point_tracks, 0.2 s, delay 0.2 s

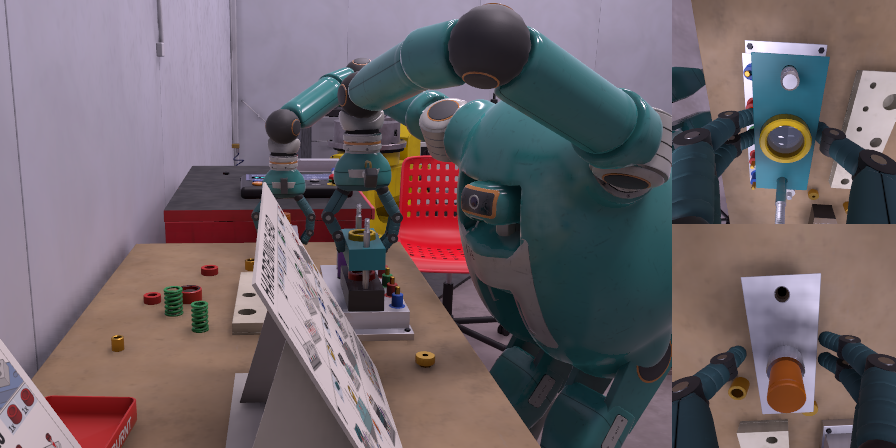R -110 27 1498, 0 97 23, 100 -2 9, 72, tips 0 -47 146, 12 42 147, -12 42 147. L 43 30 1125, 2 98 22, -100 3 -8, 49, tips 0 35 145, 12 -32 147, -12 -32 146. Base. Camera 414, 1 -97 -22
0: (282.8, 180.1, 1.470)
1: (262.1, 235.8, 1.494)
2: (305.1, 234.9, 1.502)
3: (0.000, -0.047, 0.146)
4: (0.012, 0.042, 0.147)
5: (-0.012, 0.042, 0.147)
10: (361.5, 167.4, 1.099)
11: (340.7, 242.1, 1.123)
12: (383.2, 240.6, 1.128)
13: (0.000, 0.035, 0.145)
14: (0.012, -0.032, 0.147)
15: (-0.012, -0.032, 0.146)
base: (0.000, 0.000, 0.000)

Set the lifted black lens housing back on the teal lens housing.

0: (283.1, 190.7, 1.475)
1: (267.8, 245.9, 1.500)
2: (300.0, 245.3, 1.506)
3: (0.000, -0.032, 0.146)
4: (0.012, 0.028, 0.146)
5: (-0.012, 0.029, 0.146)
10: (361.2, 184.9, 1.106)
11: (345.0, 258.5, 1.131)
12: (378.3, 257.3, 1.135)
13: (0.000, -0.007, 0.129)
14: (0.012, 0.001, 0.134)
15: (-0.012, 0.001, 0.133)
